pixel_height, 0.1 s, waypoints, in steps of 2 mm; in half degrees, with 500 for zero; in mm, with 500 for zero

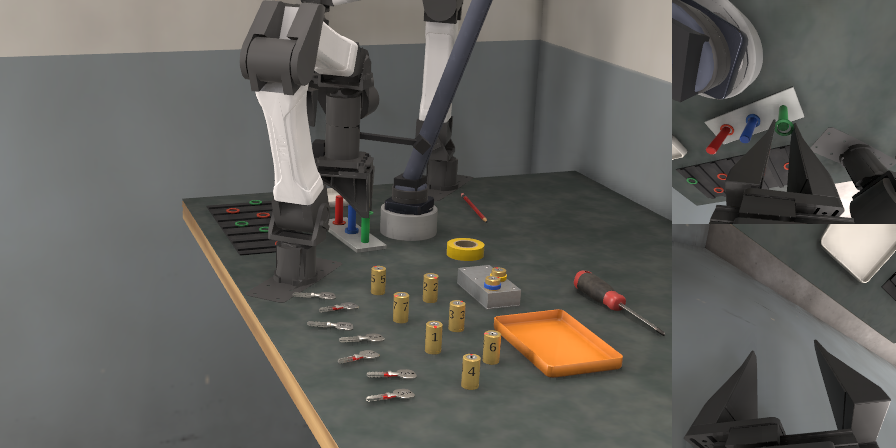R -19 505 2231, -11 99 2, -49 -3 -87, 75. L 62 564 1803, 0 100 0, -17 0 -98, 22. Camera 1481, 1 31 95, 100 -2 0

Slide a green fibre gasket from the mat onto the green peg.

L366211456499499500491
